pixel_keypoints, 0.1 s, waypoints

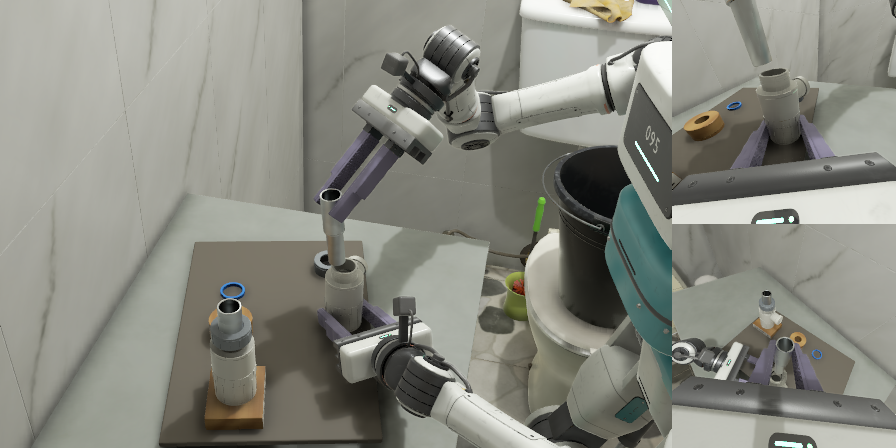R -5 -27 1102, -62 78 9, -53 -50 68, 29. L 11 136 1230, -39 -26 89, 92 -22 33, 54. Base. Camera 852, 2 -81 -58

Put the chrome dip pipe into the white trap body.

R556370504510484507495463501 L540675499525623498487639501 B501500500
